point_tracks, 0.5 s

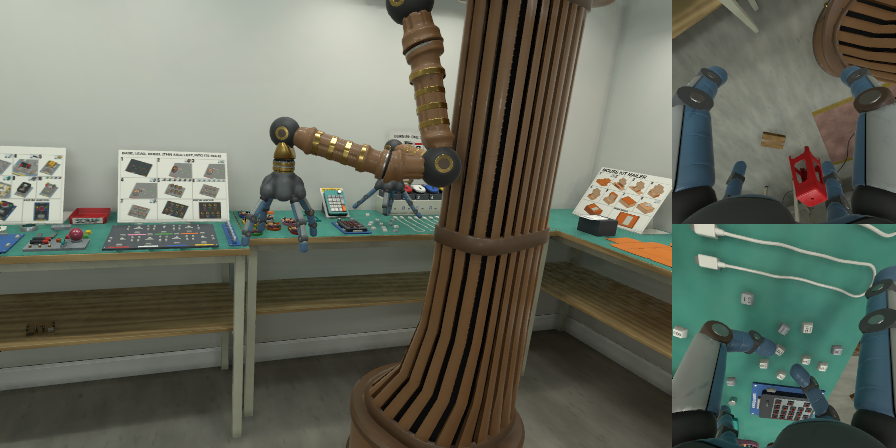R 222 -43 2023, -8 97 24, -28 21 -94, 35, tips 0 -28 163, 140 0 162, 0 26 163, -146 0 158. L -153 32 1292, -7 97 25, 78 -10 62, 195, tips 0 110 179, 110 0 179, 0 -110 179, -110 0 179. Base. Camera 1276, 7 -97 -25
0: (388.9, 186.0, 1.994)
1: (387.1, 212.0, 2.048)
2: (384.9, 214.4, 1.997)
3: (0.000, -0.028, 0.163)
4: (0.140, 0.000, 0.162)
5: (0.000, 0.026, 0.163)
6: (-0.146, 0.000, 0.158)
10: (281.8, 192.1, 1.263)
11: (311.6, 230.2, 1.359)
12: (245.2, 239.4, 1.226)
13: (0.000, 0.110, 0.179)
14: (0.110, 0.000, 0.179)
15: (0.000, -0.110, 0.179)
16: (-0.110, 0.000, 0.179)
base: (0.000, 0.000, 0.000)

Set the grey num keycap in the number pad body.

0: (392.2, 192.0, 2.013)
1: (390.2, 217.7, 2.066)
2: (388.8, 220.1, 2.019)
3: (0.000, -0.025, 0.162)
4: (0.144, 0.000, 0.160)
5: (0.000, 0.025, 0.163)
6: (-0.146, 0.000, 0.157)
10: (281.8, 192.1, 1.263)
11: (311.6, 230.2, 1.359)
12: (245.2, 239.3, 1.226)
